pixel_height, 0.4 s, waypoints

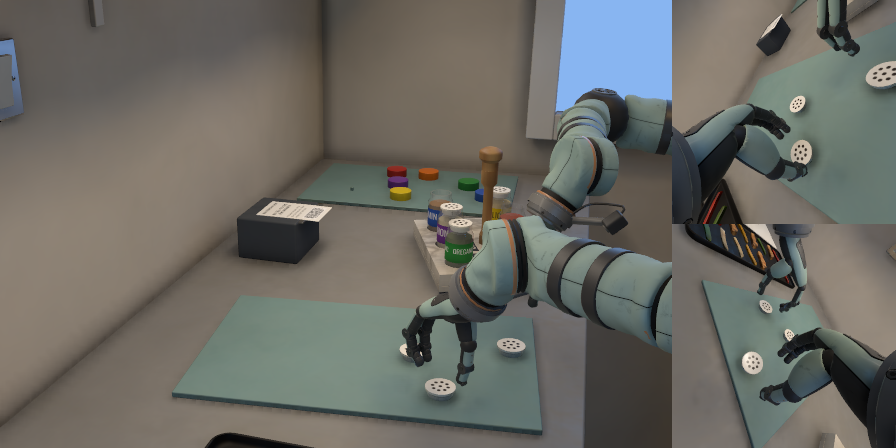R 232 462 947, -1 100 0, -94 -1 -34, 48, tips 13 9 105, 20 69 106, 5 69 106. L 123 482 820, -1 100 1, 68 2 -73, 47, tips 12 -9 105, 21 -69 105, 6 -69 105. Base. Camera 530, 0 35 94, 100 1 0

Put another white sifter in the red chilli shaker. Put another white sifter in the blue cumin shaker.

R513323049499499500501t500499500i500500500m500500500 L441364048500500500501t500500500i500500500m500500500 B500500500
